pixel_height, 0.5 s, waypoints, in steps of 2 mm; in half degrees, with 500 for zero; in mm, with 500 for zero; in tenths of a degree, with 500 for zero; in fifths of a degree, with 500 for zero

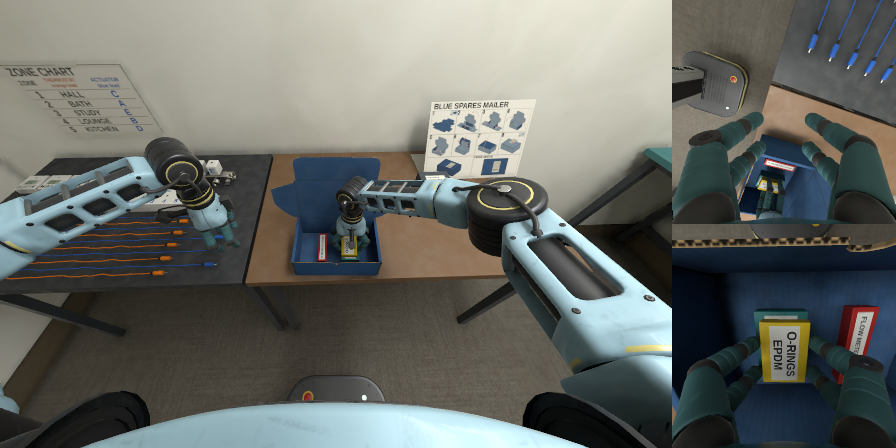R 44 607 398, 0 100 0, -100 0 1, 49, tips 19 -32 131, 19 33 131, -19 33 131, -19 -32 131. L -267 451 317, 0 100 4, -36 -4 93, 42, tips 18 29 131, 19 -29 131, -19 -29 131, -19 29 131. Base. Head 0 52. Camera 1472, 0 79 62, 100 0 0

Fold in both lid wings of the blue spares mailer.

R350228471502496500518t500491500i500508500m500509500r500490500 L262189536513529501501t500500500i500499500m500499500r500501500
